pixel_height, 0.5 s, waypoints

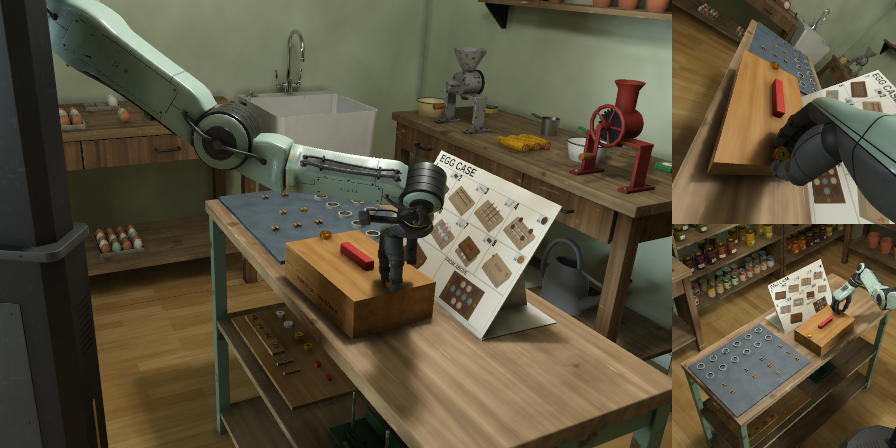R 133 568 1148, 1 100 0, -7 0 100, 22, tips 20 35 149, 31 75 150, 8 77 150, -13 49 80. Base. Camera 674, 1 37 93, 100 -4 0

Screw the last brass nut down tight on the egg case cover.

R392278107500496501481t504537485i497483494m499481492r500500495
